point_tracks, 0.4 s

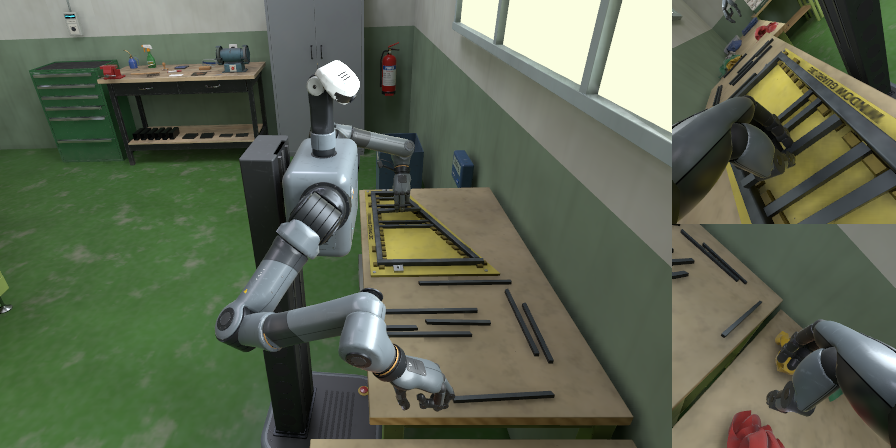R 164 342 852, 9 85 51, 99 -11 1, 41, tips 17 18 124, 26 76 125, 6 76 125, -13 41 66. L 256 -66 1794, 6 89 45, 6 -46 89, 5, tips 17 -37 123, 25 -59 125, 6 -59 124, -14 -43 56. Base. Camera 909, -4 -86 -51
0: (420.4, 356.8, 0.790)
1: (403.9, 402.0, 0.852)
2: (435.4, 398.5, 0.852)
3: (0.017, 0.018, 0.124)
4: (0.026, 0.076, 0.125)
5: (0.006, 0.076, 0.125)
6: (-0.013, 0.041, 0.066)
10: (397.9, 179.1, 1.740)
11: (397.6, 205.4, 1.806)
12: (398.0, 208.0, 1.783)
13: (0.017, -0.037, 0.123)
14: (0.025, -0.059, 0.125)
15: (0.006, -0.059, 0.124)
16: (-0.014, -0.043, 0.056)
base: (0.000, 0.000, 0.000)

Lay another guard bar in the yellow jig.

0: (420.2, 357.1, 0.790)
1: (403.7, 402.3, 0.851)
2: (435.3, 398.8, 0.852)
3: (0.016, 0.017, 0.123)
10: (398.4, 180.6, 1.747)
11: (396.9, 207.1, 1.810)
12: (397.3, 209.2, 1.792)
13: (0.023, -0.070, 0.106)
14: (0.023, -0.040, 0.116)
15: (0.006, -0.041, 0.114)
